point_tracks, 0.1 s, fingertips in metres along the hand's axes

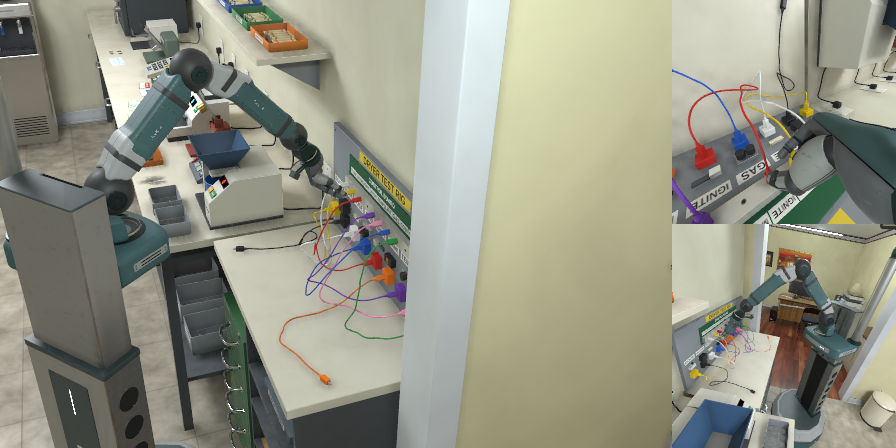R 11 -86 2029, 80 58 15, -28 14 95, 12, tips 15 28 124, 15 65 126, 6 44 74. Base. Camera 2007, 0 -87 -50
0: (305.1, 168.0, 2.011)
1: (340.5, 191.9, 2.014)
2: (337.3, 193.9, 2.044)
3 thumb: (0.015, 0.028, 0.124)
4 index: (0.015, 0.065, 0.126)
5 middle: (0.006, 0.044, 0.074)
base: (0.000, 0.000, 0.000)

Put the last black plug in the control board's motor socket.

0: (300.2, 160.9, 2.013)
1: (331.5, 189.9, 2.015)
2: (328.8, 191.0, 2.046)
3 thumb: (0.015, 0.027, 0.124)
4 index: (0.015, 0.066, 0.126)
5 middle: (0.006, 0.043, 0.074)
